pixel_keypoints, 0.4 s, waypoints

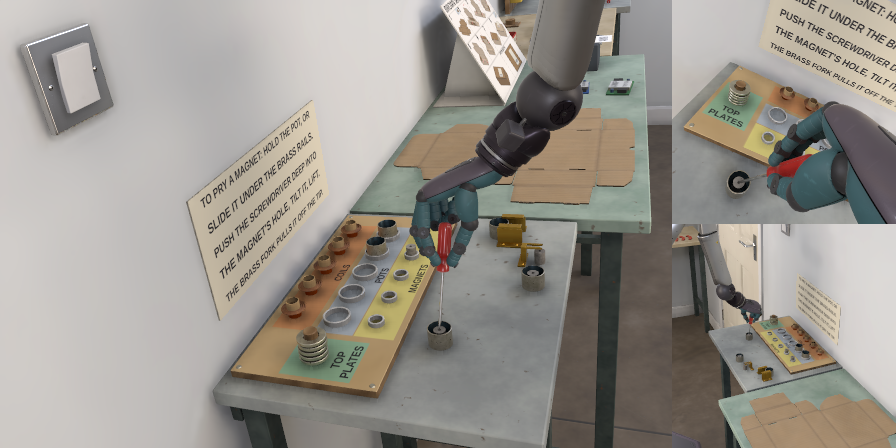R 140 41 879, -3 98 22, -92 -11 37, 7, tips 15 34 124, 23 54 125, 7 58 126, -10 44 55, -22 42 51. Base. Camera 554, -15 -88 -44

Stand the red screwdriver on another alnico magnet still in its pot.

R594434435605563472590561470t499510497i501499500m499490495r500500500l500500500 B500500500
